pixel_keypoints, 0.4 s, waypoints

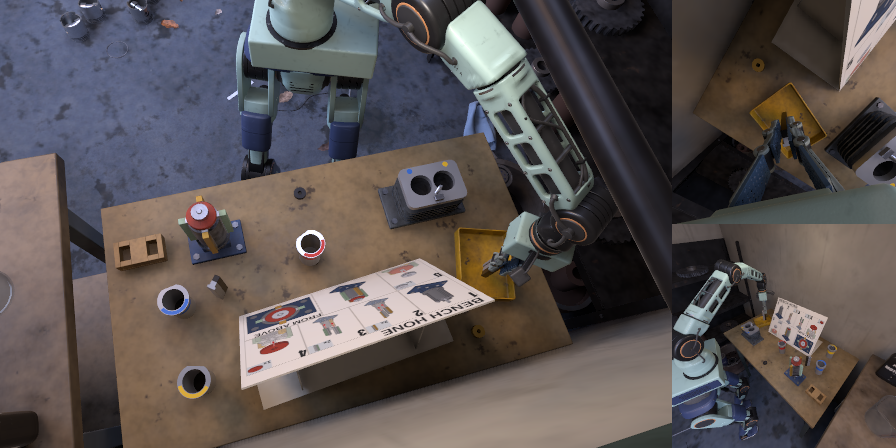R 332 84 891, -7 35 94, -92 -39 8, 11. Base. Camera 1765, 7 -35 -94

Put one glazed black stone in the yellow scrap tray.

R686542528665570525655564524 B500500500
